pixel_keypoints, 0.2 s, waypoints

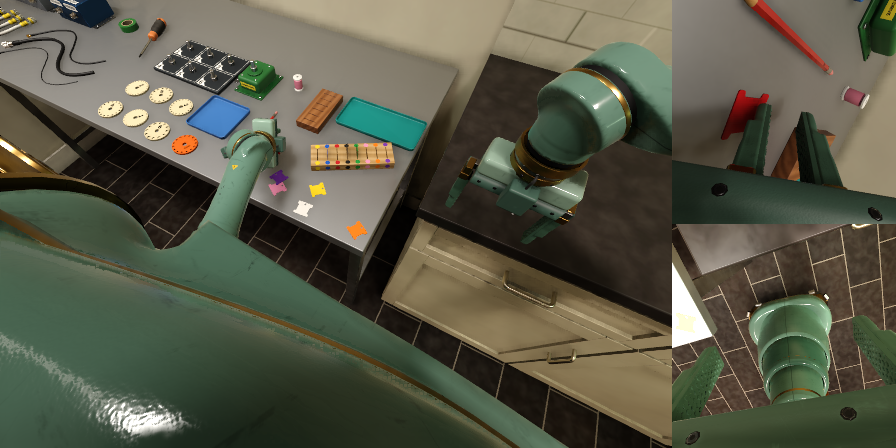R 237 -12 446, 0 48 88, 85 47 -25, 110. L -163 -236 787, 7 -42 90, 5 -90 -42, 23. Camera 606, 0 -47 -88

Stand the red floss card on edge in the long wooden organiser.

R698411499612459500694517499 L414398480431370480432399485
